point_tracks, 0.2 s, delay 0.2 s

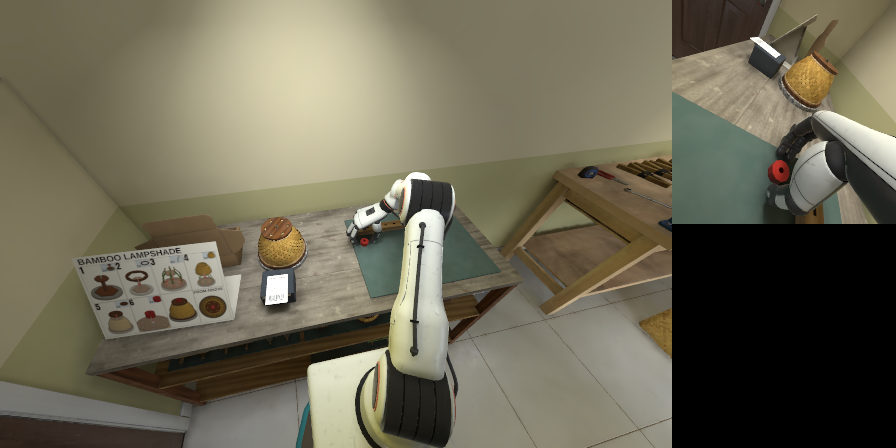R 129 77 1040, -1 71 71, -100 5 -6, 53, tips 21 29 177, 33 104 178, 9 103 178, -14 57 94, -30 55 84. Base. Camera 823, 0 -71 -71
0: (365.6, 221.2, 0.955)
1: (370.6, 239.2, 1.042)
2: (355.0, 240.0, 1.038)
3: (0.021, 0.029, 0.177)
4: (0.033, 0.104, 0.178)
5: (0.009, 0.103, 0.178)
6: (-0.014, 0.057, 0.094)
7: (-0.030, 0.055, 0.084)
base: (0.000, 0.000, 0.000)

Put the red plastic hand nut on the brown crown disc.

0: (365.6, 221.2, 0.955)
1: (369.8, 239.2, 1.042)
2: (356.0, 239.9, 1.038)
3: (0.021, 0.035, 0.177)
4: (0.033, 0.100, 0.178)
5: (0.009, 0.098, 0.178)
7: (-0.030, 0.055, 0.085)
